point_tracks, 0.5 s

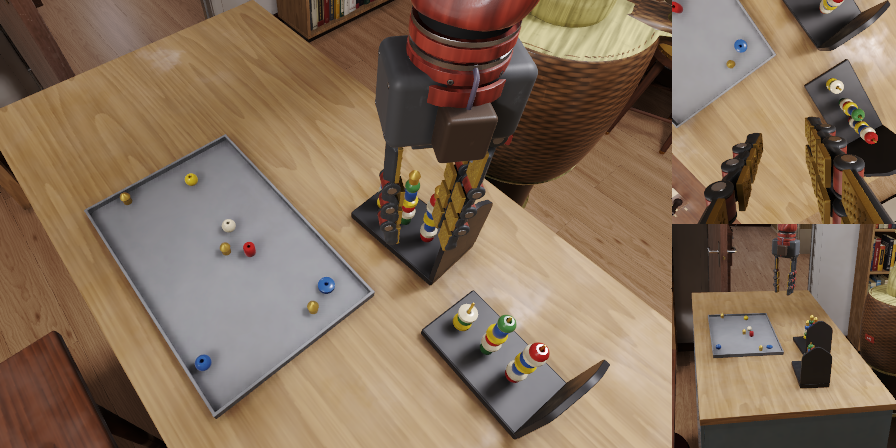R 78 -2 428, 2 59 81, 99 -10 6, 39. Base. Camera 668, 0 -55 -83
0: (440.7, 122.2, 0.331)
1: (387.7, 223.8, 0.426)
2: (449.4, 217.5, 0.430)
base: (0.000, 0.000, 0.000)

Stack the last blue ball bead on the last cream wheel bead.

0: (303.8, 192.4, 0.382)
1: (281.8, 264.5, 0.480)
2: (336.8, 274.1, 0.473)
